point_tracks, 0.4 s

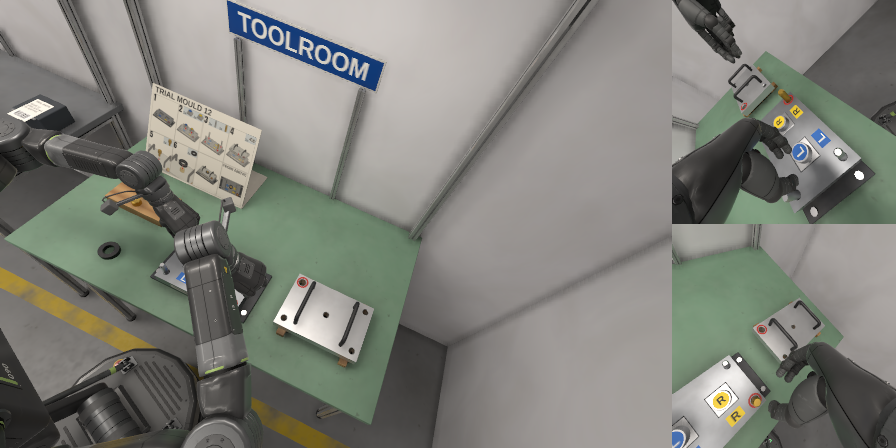R -227 127 715, -47 37 80, 87 32 37, 34, tips 15 21 125, 24 70 126, 6 70 125, -10 40 66, -22 39 60. L -433 43 835, -29 50 81, -82 -58 7, 30, tips 15 -24 125, 24 -69 126, 6 -70 125, -10 -40 61, -22 -40 55. Base. Camera 927, 19 -57 -80
0: (253.0, 262.9, 0.619)
1: (228.9, 273.3, 0.705)
2: (251.3, 279.0, 0.725)
3: (0.015, 0.021, 0.125)
4: (0.024, 0.070, 0.126)
5: (0.006, 0.070, 0.125)
6: (-0.010, 0.040, 0.066)
7: (-0.022, 0.039, 0.060)
10: (173.7, 215.9, 0.737)
11: (173.1, 233.2, 0.837)
12: (187.1, 243.6, 0.833)
13: (0.015, -0.024, 0.125)
14: (0.024, -0.069, 0.126)
15: (0.006, -0.070, 0.125)
16: (-0.010, -0.040, 0.061)
17: (-0.022, -0.040, 0.055)
base: (0.000, 0.000, 0.000)

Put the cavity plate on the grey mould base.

0: (243.9, 261.5, 0.701)
1: (221.4, 262.9, 0.787)
2: (234.8, 274.4, 0.799)
3: (0.015, 0.027, 0.123)
4: (0.024, 0.067, 0.125)
5: (0.006, 0.067, 0.125)
6: (-0.010, 0.040, 0.065)
7: (-0.021, 0.039, 0.059)
10: (193.7, 208.9, 0.764)
11: (188.8, 224.3, 0.863)
12: (202.6, 235.0, 0.862)
16: (-0.010, -0.040, 0.066)
17: (-0.021, -0.039, 0.060)
